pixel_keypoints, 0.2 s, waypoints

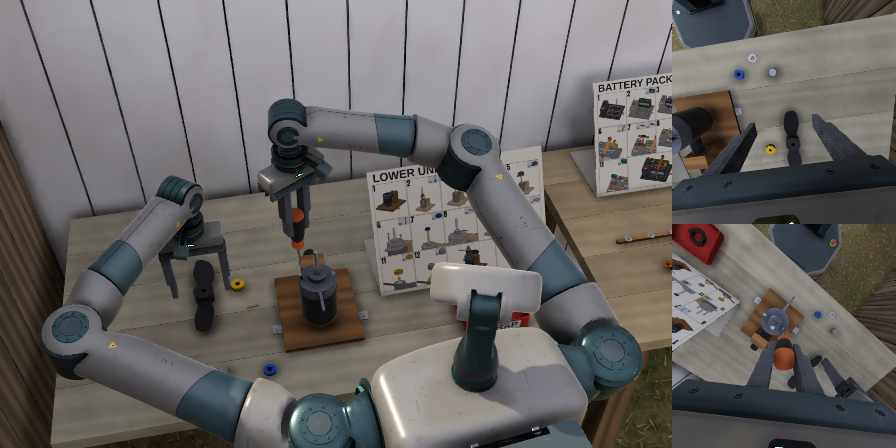R -81 3 1601, 2 71 70, -77 47 -44, 29. L -287 133 1674, 3 71 70, -98 15 -10, 98. Camera 2287, -3 -71 -70

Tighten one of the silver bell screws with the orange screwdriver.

R457436502466501495455502508 L356534500
